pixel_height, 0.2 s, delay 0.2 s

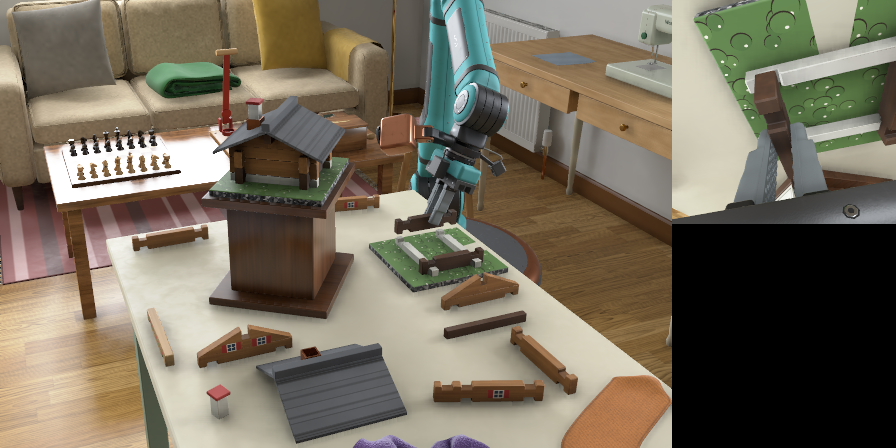R 188 647 1421, -38 91 -16, 38 0 -92, 13. Base. Camera 713, 0 42 91, 100 0 0

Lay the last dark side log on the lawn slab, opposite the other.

R430221055500500500487
